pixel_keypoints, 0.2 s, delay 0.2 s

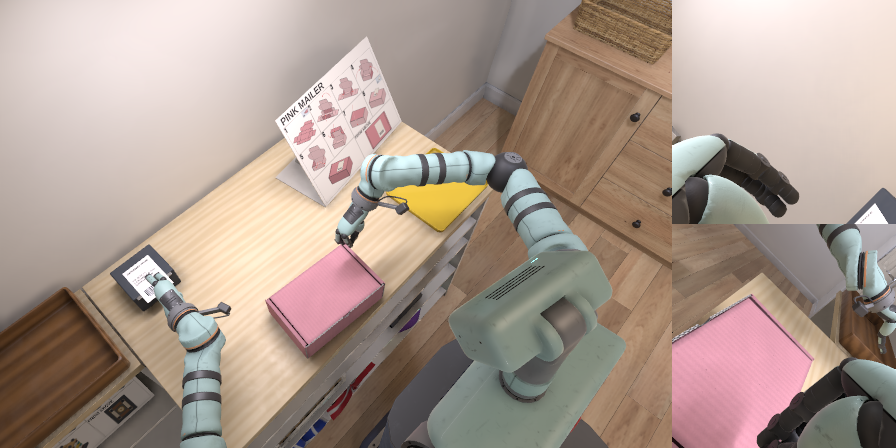R 34 44 1131, 2 55 84, -79 53 -32, 0, tips 12 35 104, 18 42 105, 3 42 105. L -397 144 1075, -49 -1 87, 53 79 31, 30, tips 13 -18 104, 17 -61 106, 4 -61 105. Base. Camera 1131, -2 -54 -84

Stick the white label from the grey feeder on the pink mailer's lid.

R514492515516529514510535514t501503499i499497499m500499500 L339612515337612514321585512t500500500i500500500m500499500 B500500500
